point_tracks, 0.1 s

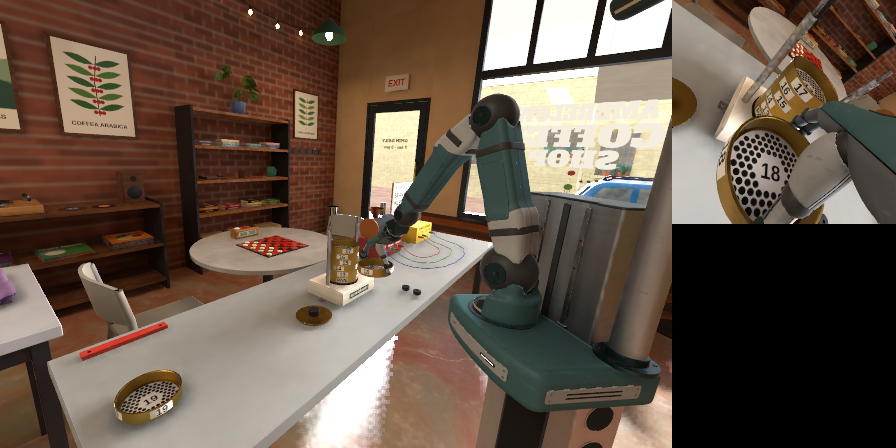R 136 149 1056, -5 97 23, -52 -22 83, 96, tips 16 -23 117, 22 113 119, 4 111 122. Base. Camera 550, 4 -97 -22
0: (376.2, 232.3, 1.028)
1: (384.4, 270.8, 1.008)
2: (363.8, 259.8, 1.104)
3: (0.016, -0.023, 0.117)
4: (0.022, 0.113, 0.119)
5: (0.004, 0.111, 0.122)
base: (0.000, 0.000, 0.000)

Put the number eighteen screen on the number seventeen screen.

0: (376.0, 215.8, 1.045)
1: (383.7, 253.5, 1.023)
2: (364.1, 244.0, 1.121)
3: (0.013, -0.005, 0.123)
4: (0.021, 0.092, 0.125)
5: (0.005, 0.095, 0.125)
